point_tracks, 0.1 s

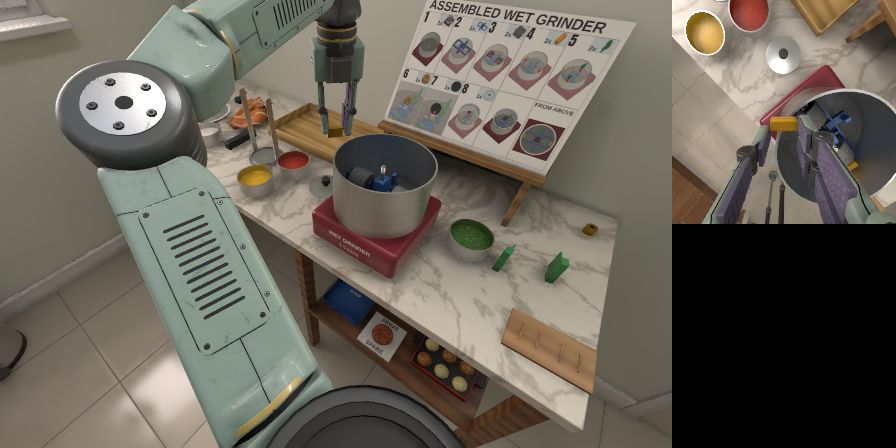R 0 -203 591, -1 66 76, 98 -14 13, 31. Base. Camera 1348, 0 -69 -73
0: (335.6, 58.0, 0.500)
1: (322.5, 123.4, 0.587)
2: (347.1, 121.1, 0.594)
base: (0.000, 0.000, 0.000)

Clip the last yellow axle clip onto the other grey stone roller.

0: (346.3, 59.1, 0.501)
1: (338.9, 124.6, 0.587)
2: (347.4, 122.2, 0.594)
